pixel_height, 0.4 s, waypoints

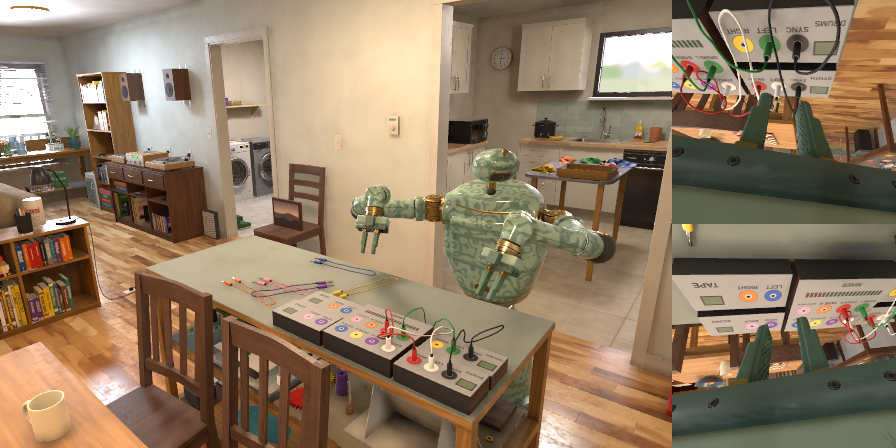R 98 544 1518, -21 81 -54, 92 -2 -39, 27. L 395 547 1146, -48 82 -30, 52 -1 -85, 27. Base. Camera 758, -1 28 96, 100 3 0

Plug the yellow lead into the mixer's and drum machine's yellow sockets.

R367249213500500500500 L485293210500500500500 B480495472
